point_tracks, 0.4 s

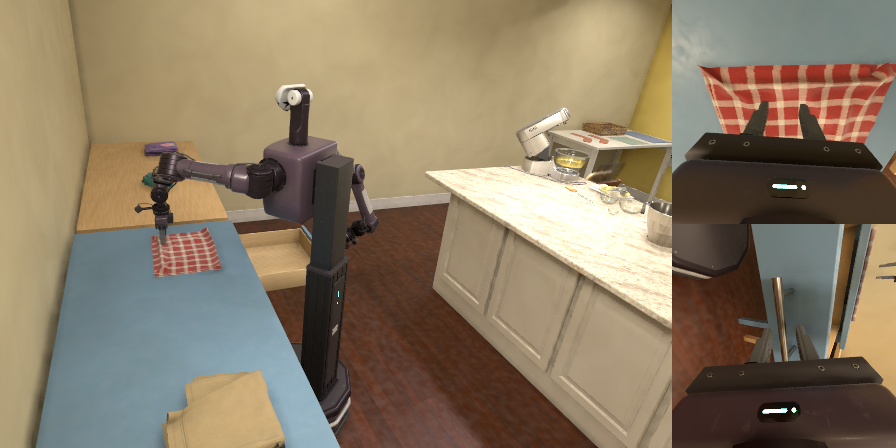R -57 134 2372, -84 54 -12, -39 -73 -55, 34. L -733 63 1983, -8 90 42, -27 -43 86, 44. Base. Camera 1846, 8 -90 -42
0: (343.5, 236.7, 2.386)
1: (325.9, 253.1, 2.386)
2: (321.6, 245.7, 2.357)
10: (160.4, 212.0, 1.932)
11: (162.8, 234.4, 2.010)
12: (162.1, 241.2, 1.956)
base: (0.000, 0.000, 0.000)

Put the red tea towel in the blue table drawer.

0: (346.0, 223.1, 2.370)
1: (330.2, 241.2, 2.379)
2: (324.7, 234.3, 2.351)
10: (160.4, 211.9, 1.932)
11: (162.9, 234.3, 2.010)
12: (162.1, 241.1, 1.955)
base: (0.000, 0.000, -0.001)
